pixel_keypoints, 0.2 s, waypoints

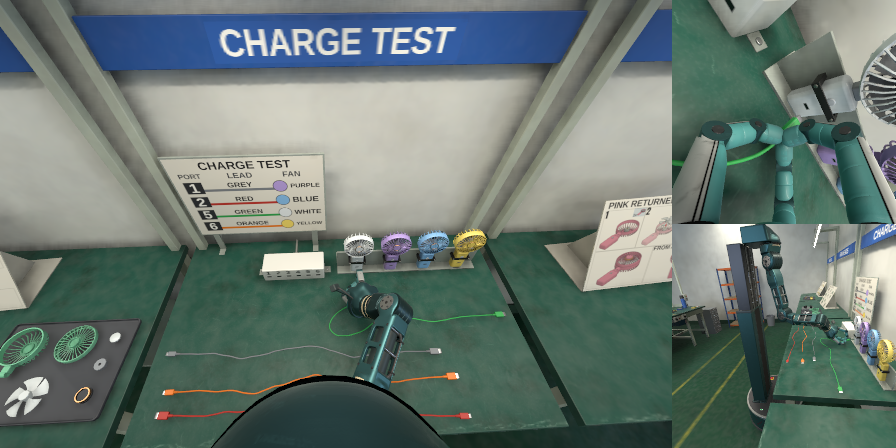R 72 186 864, -4 -24 97, 84 -53 -10, 0, tips 0 -9 137, 5 3 135, -9 5 137. Base. Head -3 48. Camera 795, 0 -67 -74

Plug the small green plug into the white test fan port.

R525610508519583507522580508t500512491i490494492m513492489 B500500500
